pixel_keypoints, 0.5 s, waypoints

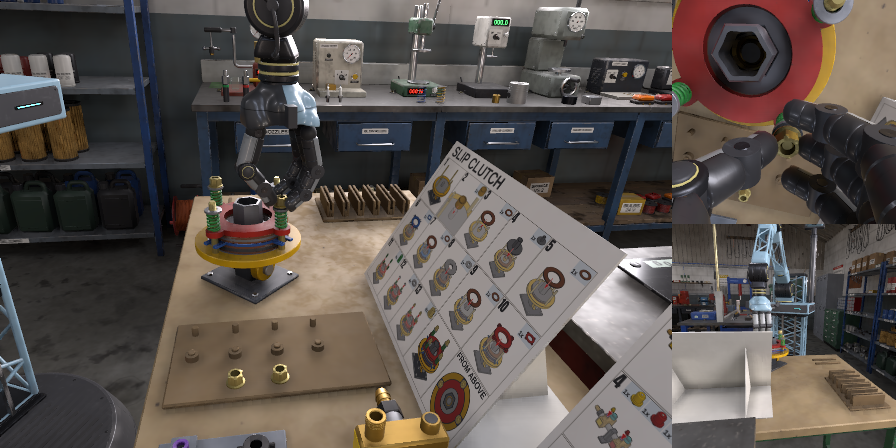R -92 -51 772, -4 91 42, 91 -13 38, 14, tips 0 -17 175, 30 8 176, 0 21 179, -30 9 176. Base. Camera 1308, 4 -91 -41

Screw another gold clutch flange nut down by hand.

R443343503438451519448455488t500509497i500502500m500487496r500501500 B500500499
